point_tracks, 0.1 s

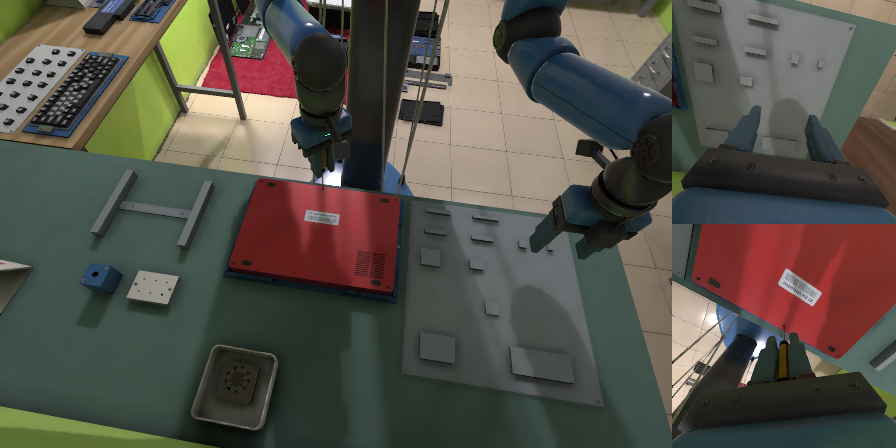R -26 -112 689, -2 51 86, -85 45 -29, 18. L 359 34 566, -1 52 85, 99 14 -7, 63. Base. Camera 633, 2 -52 -86
0: (320.4, 118.0, 0.586)
1: (329.8, 161.5, 0.694)
2: (313.3, 169.2, 0.683)
10: (609.8, 201.6, 0.464)
11: (586.0, 248.1, 0.563)
12: (532.6, 240.6, 0.569)
base: (0.000, 0.000, 0.000)

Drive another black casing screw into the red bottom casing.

0: (320.2, 118.2, 0.587)
1: (326.0, 163.4, 0.693)
2: (317.0, 167.5, 0.687)
10: (609.8, 202.2, 0.464)
11: (585.9, 248.6, 0.563)
12: (532.6, 241.0, 0.569)
